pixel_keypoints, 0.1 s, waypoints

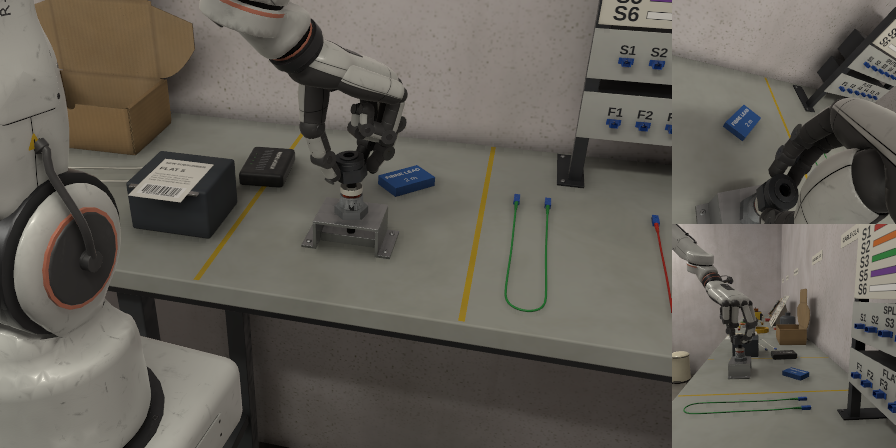R 18 -81 993, 5 83 56, 82 -35 45, 34, tips 21 39 176, 34 94 178, 9 95 177, -14 61 80, -31 59 72. Camera 1418, 0 -86 -51

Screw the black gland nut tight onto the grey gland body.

R511289504503422508527408501t503525493i497486496m499487496r500500500l501500500
